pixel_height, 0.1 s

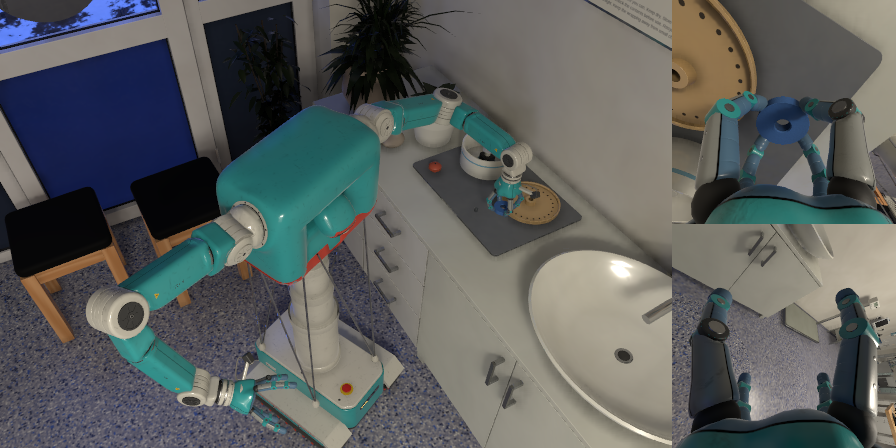R -168 1317 660, 92 38 -1, 5 -12 -99, 126, tips 0 -73 123, 72 0 123, 0 72 123, -72 0 123. L 492 1357 1341, -1 100 1, 10 1 -100, 50, tips 0 30 123, 32 0 123, 0 -33 123, -31 0 123. Base. Camera 1442, -2 73 69, 100 3 0

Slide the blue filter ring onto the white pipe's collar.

R282402125 L503190129500493500485t500486495i480500493m500520493r520500493 B500500500
